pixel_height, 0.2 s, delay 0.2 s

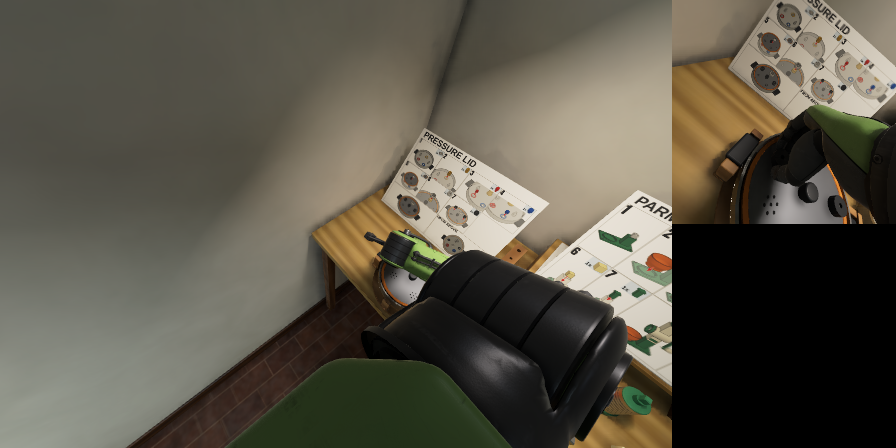R 202 703 376, 0 100 -1, 70 1 71, 26, tips 16 25 124, 24 66 125, 7 67 126, -10 43 56. Base. Head -37 54. Camera 785, 0 81 58, 100 0 0

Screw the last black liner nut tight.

R401257082502409499506t499498500i500504500m500504500r500498510 B500500500
